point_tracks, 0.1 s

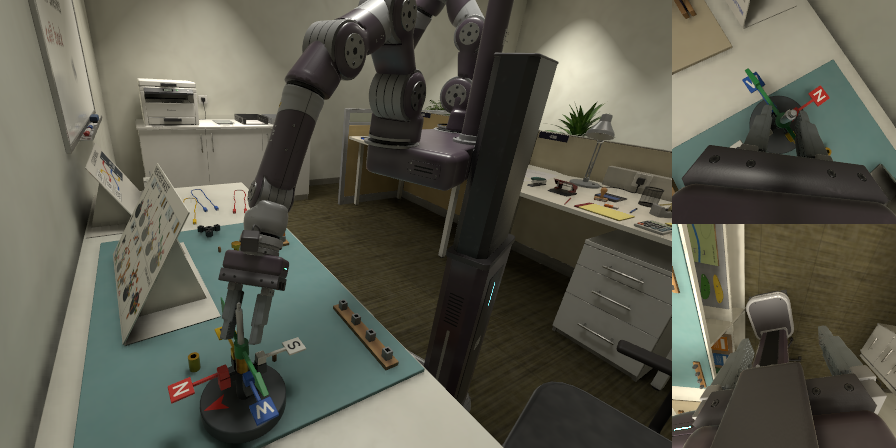R 175 -312 1224, -6 92 39, 65 -27 72, 94. L -145 168 523, -16 96 -23, -98 -12 15, 35. Base. Camera 528, 6 -92 -39
0: (387.6, 101.3, 1.177)
1: (374.7, 137.9, 1.183)
2: (391.9, 135.2, 1.265)
10: (257.4, 255.8, 0.550)
11: (224.5, 329.3, 0.527)
12: (257.9, 335.4, 0.519)
base: (0.000, 0.000, 0.000)

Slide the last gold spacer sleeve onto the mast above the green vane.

0: (387.8, 101.4, 1.178)
1: (374.8, 137.9, 1.184)
2: (392.0, 135.3, 1.266)
10: (257.0, 235.2, 0.548)
11: (225.7, 308.2, 0.530)
12: (259.8, 313.7, 0.526)
